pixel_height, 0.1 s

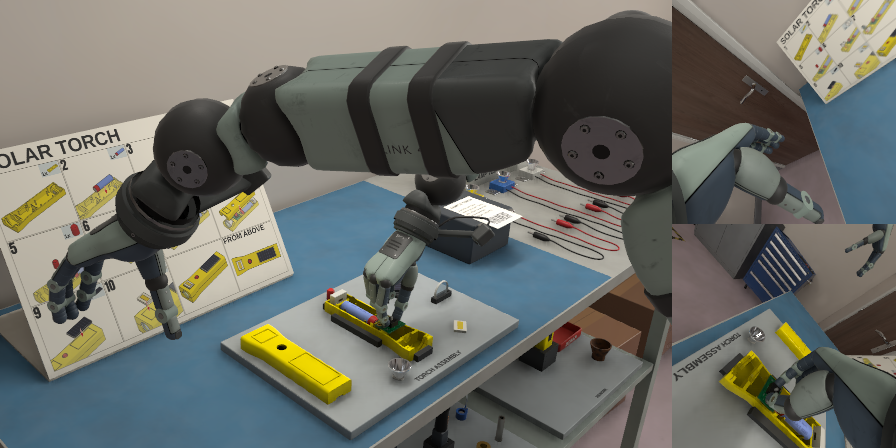R 94 553 881, 0 100 -3, -74 -2 -67, 4, tips 12 28 104, 13 50 105, 6 38 53, -8 36 47. L -176 360 563, 0 100 0, 93 0 -38, 81, tips 13 10 103, 18 -89 104, 3 -89 105, -11 -90 102. Base. Camera 602, 1 43 90, 100 -3 0

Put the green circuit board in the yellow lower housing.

R389318045500500500496t501508497i501491497m500499500r500500500 L123315242 B500500500
